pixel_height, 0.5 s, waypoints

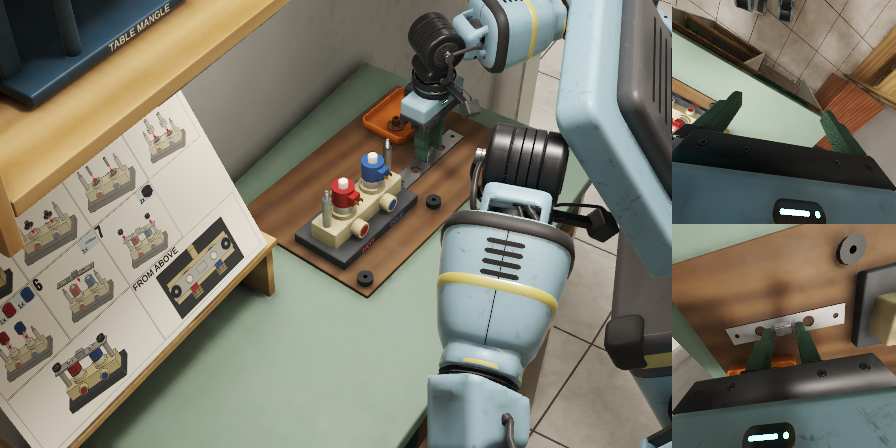R 147 1072 1241, 0 100 0, -63 0 -78, 31. L 169 809 670, 0 100 0, -26 0 -97, 110. Base. Camera 1110, 0 71 70, 100 1 0

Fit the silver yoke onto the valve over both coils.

R427152025 L499309301 B500500500
